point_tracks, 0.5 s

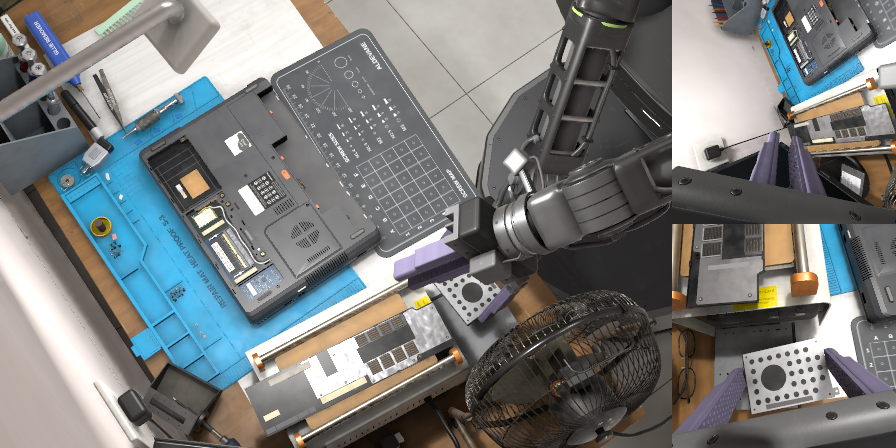R 185 86 1556, -29 53 80, -59 -75 29, 99. L 89 59 1287, -72 33 61, 69 45 57, 15. Camera 1568, -3 -34 -94
0: (497.0, 239.5, 1.461)
1: (489.3, 315.0, 1.539)
2: (437.7, 251.4, 1.574)
10: (491.1, 240.2, 1.213)
11: (419.4, 278.5, 1.296)
12: (400.5, 266.4, 1.277)

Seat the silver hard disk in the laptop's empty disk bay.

0: (445.1, 171.0, 1.463)
1: (438.9, 248.4, 1.542)
2: (390.9, 189.1, 1.575)
10: (505.4, 238.1, 1.255)
11: (425.5, 279.5, 1.321)
12: (410.8, 270.6, 1.296)
